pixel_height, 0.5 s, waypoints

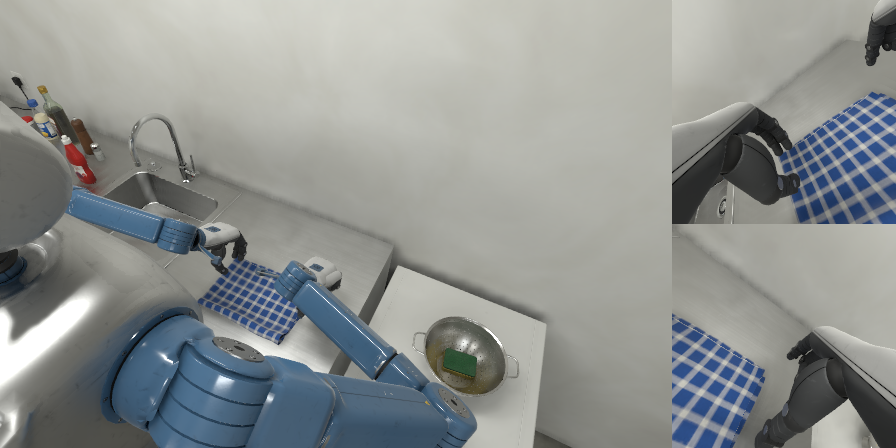R -35 1011 670, 1 100 3, 46 -3 89, 98, tips 21 -15 175, 21 147 177, 8 62 106, -15 57 94, -31 55 85. L -310 978 758, 1 100 2, -44 2 -90, 45, tips 22 -34 176, 34 -99 178, 9 -100 178, -14 -57 94, -30 -55 85. Camera 1149, 2 72 69, 100 -3 0

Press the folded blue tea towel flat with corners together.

R309289134500527501471t500521501i500479501m500500500r500500501l501500500 L227259171500500500499t500501500i500500500m500499500r500500500l501500499
